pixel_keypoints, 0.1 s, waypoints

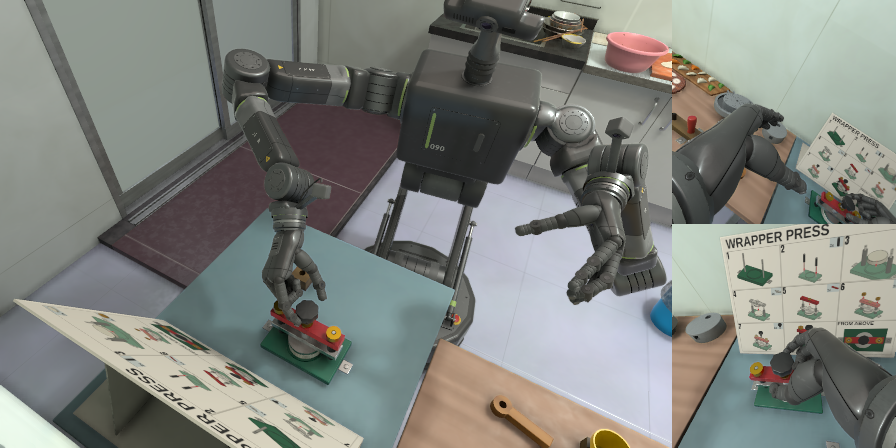R -47 144 712, 49 84 24, -63 53 -57, 31, tips 15 18 125, 16 85 126, 6 43 74, -10 40 66, -21 39 60. L 306 46 575, -90 44 6, -26 -63 73, 96, tips 15 12 123, 21 -106 124, 4 -106 125, -13 -107 122, -28 -104 102. Camera 1515, 6 -71 -71

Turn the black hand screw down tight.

R435556469480628469462655472t500500500i499490500m500500500r500500500l501500499 L785488502684504502736586502
